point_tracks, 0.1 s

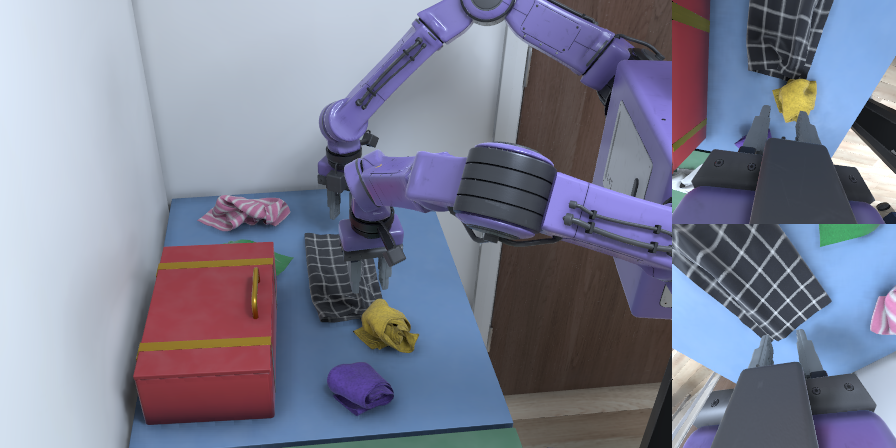R 19 -20 1473, 2 82 57, -89 -24 39, 36. L 55 95 1213, 0 76 65, 98 -12 14, 39. Base. Camera 890, -2 -82 -57
0: (343.1, 161.5, 1.405)
1: (356.6, 216.3, 1.463)
2: (332.0, 209.9, 1.484)
10: (370.2, 225.2, 1.135)
11: (385.2, 277.7, 1.217)
12: (350.9, 282.2, 1.209)
base: (0.000, 0.000, 0.000)

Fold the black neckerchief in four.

0: (340.5, 162.2, 1.404)
1: (352.6, 218.1, 1.458)
2: (330.9, 208.9, 1.487)
10: (371.9, 228.4, 1.105)
11: (386.0, 279.9, 1.191)
12: (351.2, 285.0, 1.181)
